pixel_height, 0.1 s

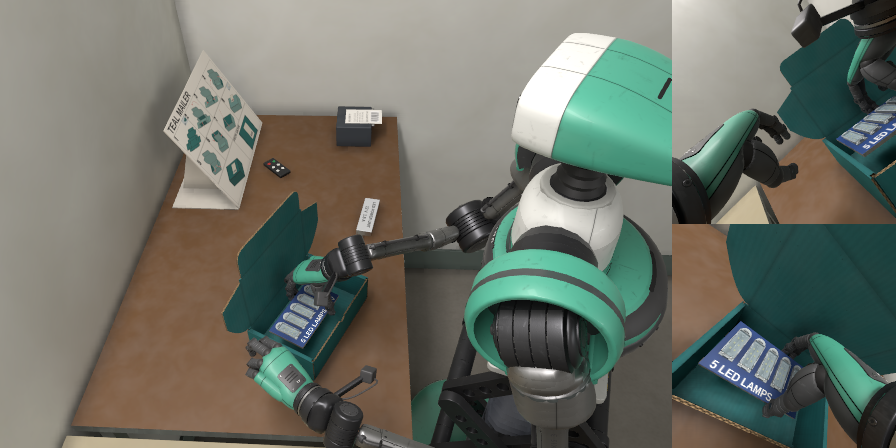R -73 946 708, 2 100 3, -88 1 48, 81, tips 16 -4 125, 23 92 126, 6 91 126, -10 43 56, -22 41 51. L -150 890 527, -52 69 49, 52 72 -46, 39, tips 15 -20 124, 24 -74 125, 7 -74 126, -10 -40 66, -21 -39 60. Base. Camera 1028, -1 71 71, 100 2 0

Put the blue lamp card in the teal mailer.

R310309049500499499485t500516502i500494501m500488499r500500500l501499501 L264360138t500500500r500500500l500500500 B500500500
